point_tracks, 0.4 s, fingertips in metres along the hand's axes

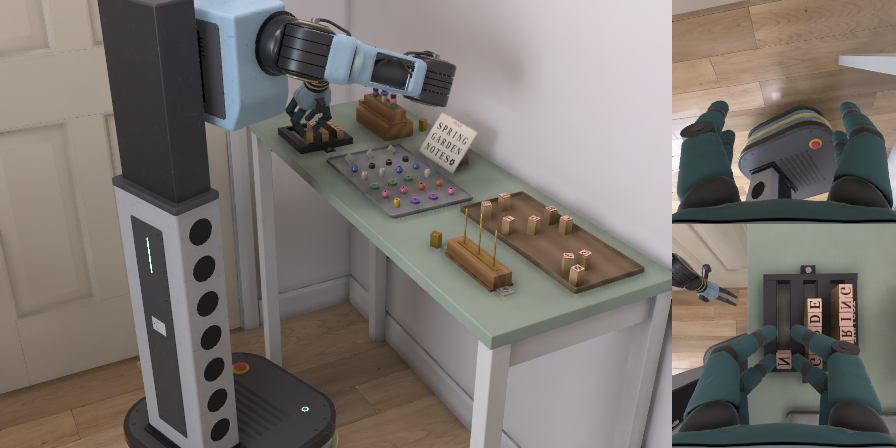R -73 -243 2043, -20 58 79, 90 -21 38, 13, tips 19 -15 131, 19 15 131, -19 15 131, -19 -15 131. L -437 105 2288, 1 88 47, 95 -15 26, 112, tips 19 66 131, 19 -66 131, -19 -66 131, -19 66 131. Base. Camera 1626, -1 -88 -47
0: (313.7, 87.4, 1.948)
1: (298.5, 123.6, 2.036)
2: (311.0, 121.3, 2.049)
3 thumb: (0.019, -0.015, 0.131)
4 index: (0.019, 0.015, 0.131)
5 middle: (-0.019, 0.015, 0.131)
6 ring: (-0.019, -0.015, 0.131)
10: (169.1, 222.6, 2.231)
11: (198.0, 257.9, 2.305)
12: (149.1, 265.7, 2.271)
13 thumb: (0.019, 0.066, 0.131)
14 index: (0.019, -0.066, 0.131)
15 middle: (-0.019, -0.066, 0.131)
16 ring: (-0.019, 0.066, 0.131)
base: (0.000, 0.000, 0.000)

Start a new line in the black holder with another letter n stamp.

0: (314.4, 91.4, 1.948)
1: (298.9, 127.4, 2.037)
2: (311.8, 125.0, 2.050)
4 index: (0.019, 0.016, 0.132)
5 middle: (-0.019, 0.010, 0.129)
6 ring: (-0.019, -0.010, 0.129)
